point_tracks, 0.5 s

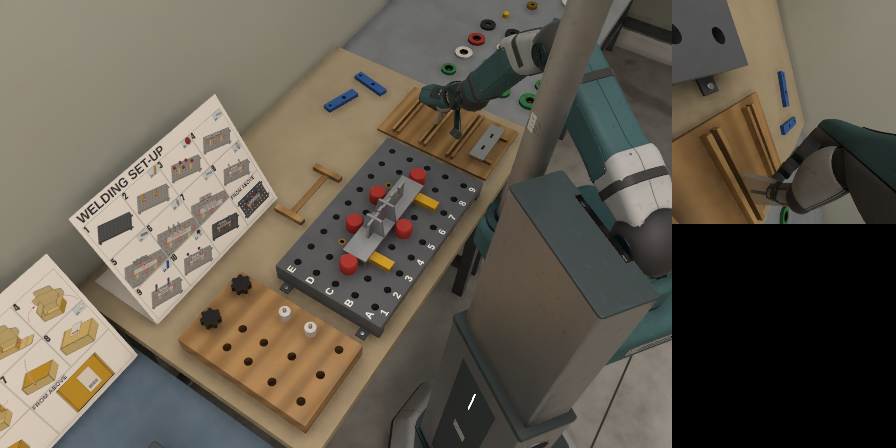R 265 -297 1648, 31 13 94, -83 -45 33, 0, tips 15 37 124, 16 53 126, 6 44 67. Base. Camera 2050, 0 -60 -80
0: (430.4, 92.4, 1.535)
1: (441.6, 108.7, 1.645)
2: (434.7, 105.7, 1.651)
3: (0.015, 0.037, 0.124)
4: (0.016, 0.053, 0.126)
5: (0.006, 0.044, 0.067)
base: (0.000, 0.000, 0.000)

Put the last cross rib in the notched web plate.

0: (437.8, 96.4, 1.448)
1: (448.1, 111.1, 1.560)
2: (440.7, 108.0, 1.566)
3: (0.016, 0.049, 0.120)
4: (0.018, 0.040, 0.121)
5: (0.006, 0.044, 0.063)
